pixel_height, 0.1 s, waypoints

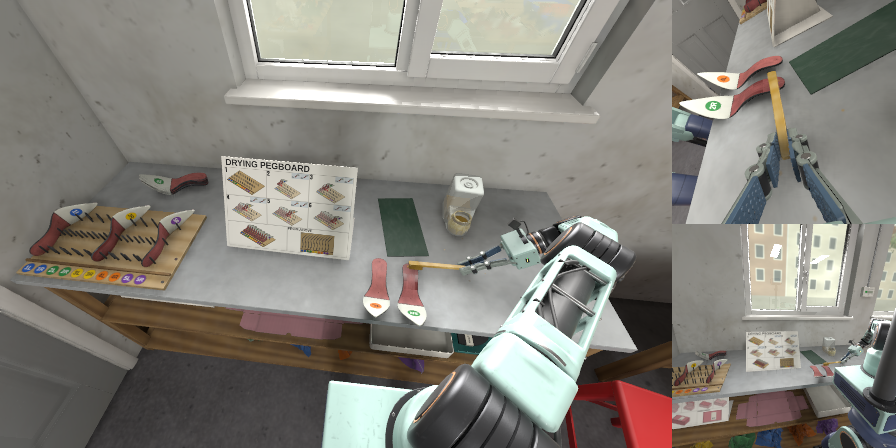R 401 725 458, -82 58 -4, 10 21 97, 13. Base. Head 6 49. Camera 762, 0 75 66, 100 0 0

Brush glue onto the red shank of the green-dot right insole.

R455265038500500500496 B500500500 E499500
